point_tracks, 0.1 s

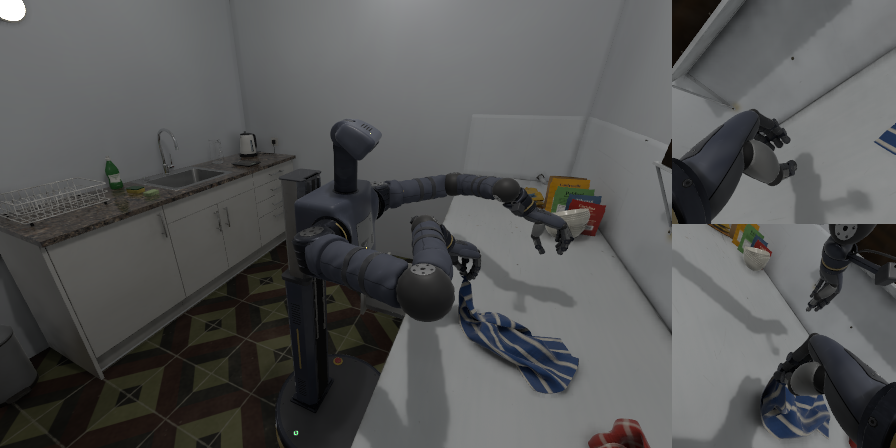R 377 143 897, 25 87 42, 94 -32 10, 0, tips 12 50 121, 21 46 124, 2 56 128, -12 47 122, -28 49 110. L 637 76 897, 24 92 31, -89 8 45, 28, tips 15 -25 124, 21 -68 126, 4 -69 125, -12 -69 122, -28 -71 109. Base. Camera 1525, -1 -91 -41
0: (459.3, 236.7, 0.846)
1: (459.2, 272.4, 0.896)
2: (465.3, 270.1, 0.898)
3: (0.012, 0.050, 0.121)
4: (0.021, 0.046, 0.124)
5: (0.002, 0.056, 0.128)
6: (-0.012, 0.047, 0.122)
7: (-0.028, 0.049, 0.110)
10: (549.1, 211.0, 0.860)
11: (540.2, 249.1, 0.908)
12: (559.7, 248.4, 0.887)
13: (0.015, -0.025, 0.124)
14: (0.021, -0.068, 0.126)
15: (0.004, -0.069, 0.125)
16: (-0.012, -0.069, 0.122)
17: (-0.028, -0.071, 0.109)
base: (0.000, 0.000, 0.000)

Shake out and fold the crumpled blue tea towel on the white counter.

0: (455.3, 242.5, 0.871)
1: (453.7, 276.8, 0.922)
2: (459.3, 274.6, 0.925)
3: (0.020, 0.080, 0.103)
4: (0.019, 0.028, 0.115)
5: (0.005, 0.040, 0.119)
7: (-0.027, 0.050, 0.110)
10: (554.5, 216.9, 0.848)
11: (545.8, 255.2, 0.895)
12: (565.5, 254.0, 0.877)
13: (0.015, -0.025, 0.125)
15: (0.004, -0.068, 0.125)
